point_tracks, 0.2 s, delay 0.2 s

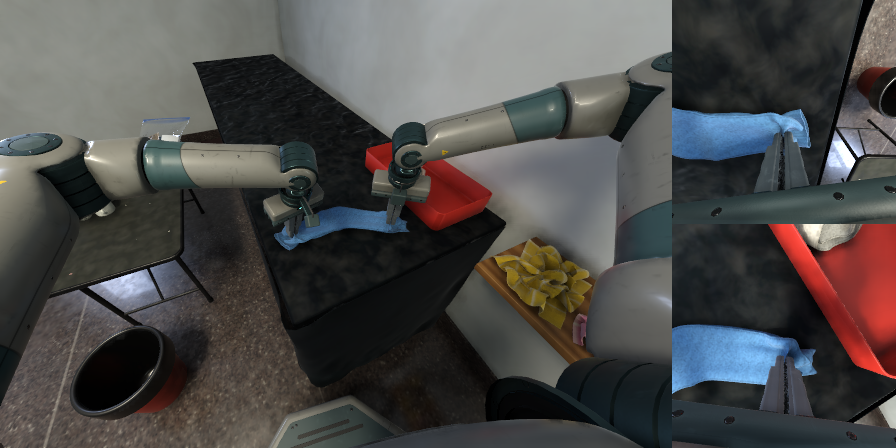R 159 -14 696, 4 54 84, 97 17 -16, 2. L -121 18 666, -19 48 86, -80 43 -42, 4. Base. Head -14 46. Camera 524, 0 -69 -72
0: (397.5, 190.9, 0.596)
1: (386.4, 217.5, 0.698)
2: (394.2, 218.8, 0.694)
10: (293.1, 206.3, 0.563)
11: (287.4, 231.5, 0.661)
12: (294.9, 227.7, 0.671)
base: (0.000, 0.000, 0.000)
head: (-0.251, 0.799)

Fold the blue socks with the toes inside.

0: (397.2, 193.6, 0.602)
1: (386.6, 219.6, 0.704)
2: (393.5, 220.7, 0.701)
10: (293.2, 208.3, 0.568)
11: (288.1, 232.7, 0.667)
12: (294.4, 229.5, 0.675)
